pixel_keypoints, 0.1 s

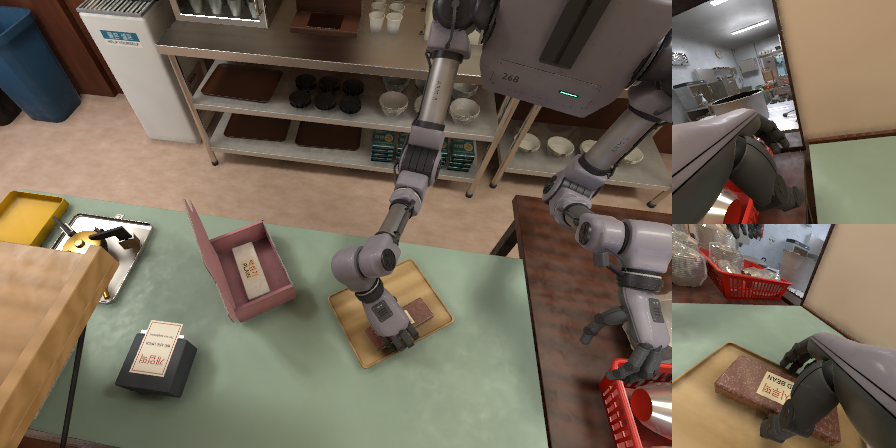R 156 238 871, 30 44 84, 48 70 -54, 74, tips 15 2 125, 25 91 125, 5 91 125, -15 91 122, -37 91 108. L 490 243 665, -36 77 53, -20 -62 76, 56, tips 15 -12 124, 24 -82 126, 5 -83 125, -14 -83 122, -36 -83 109. Base. Camera 885, 0 -56 -83

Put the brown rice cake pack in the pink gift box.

R555628504553624502574669506t500501500i500499500m500498500r500499500l500499501 L816633500749670497777721503t500500500i500500500m500500500r500500500l500499500 B500500500
